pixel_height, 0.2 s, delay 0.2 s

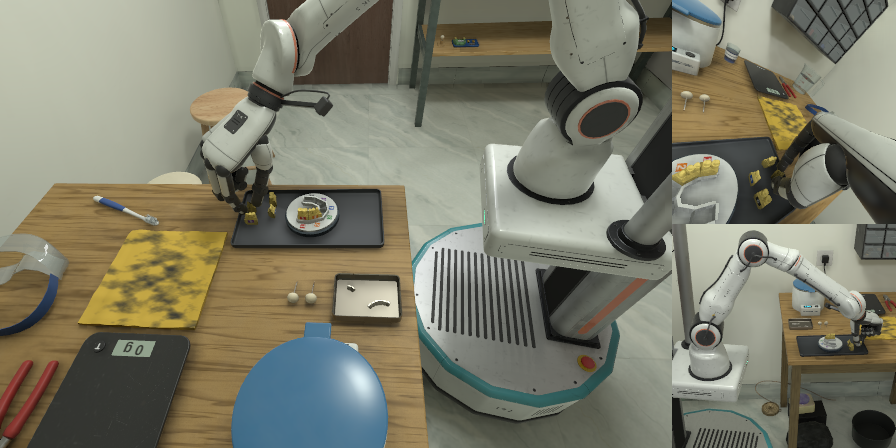R -200 495 492, -8 99 -7, -74 -11 -67, 1, tips 21 49 177, 23 81 178, 9 62 103, -14 57 91, -30 56 82. Base. Camera 528, -4 76 65, 100 5 0

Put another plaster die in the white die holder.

R249203029505500495499t500502500i500499500m500500499r500500500l500500500 B500500500
